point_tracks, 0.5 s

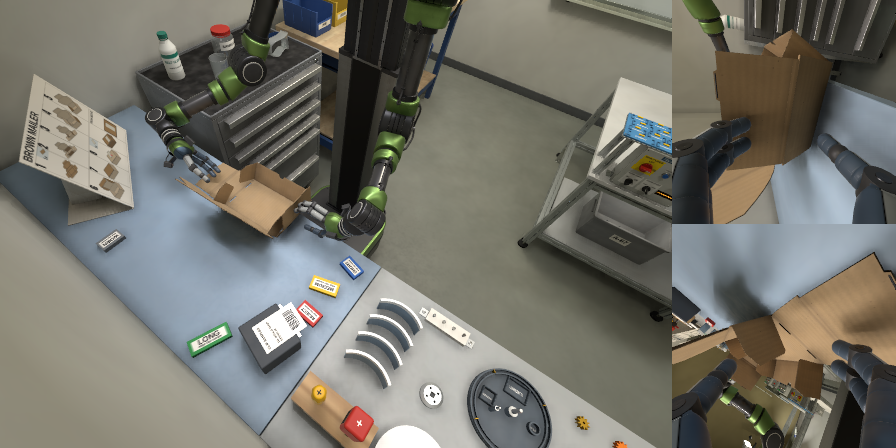R -424 -166 1035, 66 67 35, -13 -35 93, 101, tips 0 -60 146, 12 58 147, -12 58 147. L -98 -18 952, -86 -22 46, 21 67 72, 70, tips 0 44 146, 12 -43 146, -12 -42 147. Base. Camera 1711, 7 -57 -82
0: (179.6, 147.2, 0.993)
1: (204.7, 177.8, 0.979)
2: (213.5, 170.4, 1.091)
3: (0.000, -0.060, 0.146)
4: (0.012, 0.058, 0.147)
5: (-0.012, 0.058, 0.147)
10: (337.0, 225.9, 0.898)
11: (307.5, 226.7, 0.985)
12: (299.3, 207.1, 0.920)
13: (0.000, 0.044, 0.146)
14: (0.012, -0.043, 0.146)
15: (-0.012, -0.042, 0.147)
base: (0.000, 0.000, 0.000)

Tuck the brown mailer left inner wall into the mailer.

0: (200.4, 152.8, 1.030)
1: (215.2, 190.1, 1.031)
2: (237.7, 170.1, 1.105)
3: (0.000, -0.060, 0.145)
4: (0.012, 0.057, 0.147)
10: (337.0, 225.9, 0.898)
11: (307.5, 226.8, 0.985)
12: (299.3, 207.1, 0.920)
14: (0.012, -0.043, 0.147)
15: (-0.012, -0.043, 0.147)
